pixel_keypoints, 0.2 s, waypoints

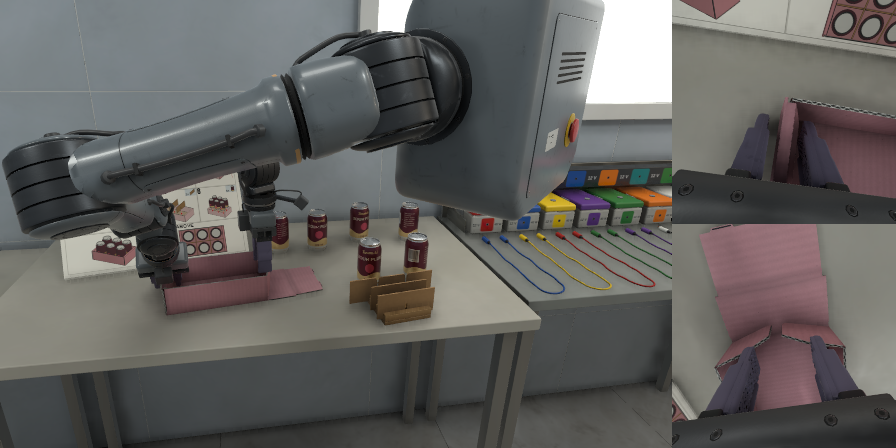R -160 79 1009, -2 93 36, 31 35 -89, 53. L -365 120 1005, -21 51 84, 95 -9 29, 32. Base. Camera 511, 2 -93 -36

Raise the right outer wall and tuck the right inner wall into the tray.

R425477501423544501430565501 L327555504343587503321591505 B500500500
